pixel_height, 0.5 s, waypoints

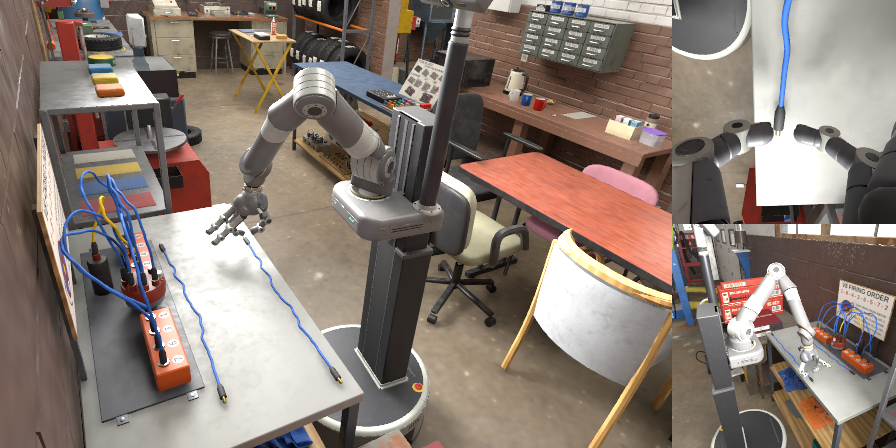R -248 855 1372, -13 99 8, -85 -7 -52, 21, tips 0 -24 158, 30 125 157, 0 21 160, -30 125 157. Base. Camera 904, 4 50 87, 100 -7 0

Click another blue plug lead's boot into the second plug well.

R247241014501500500500t500501500i500501501m500500499r500501500 B500500500
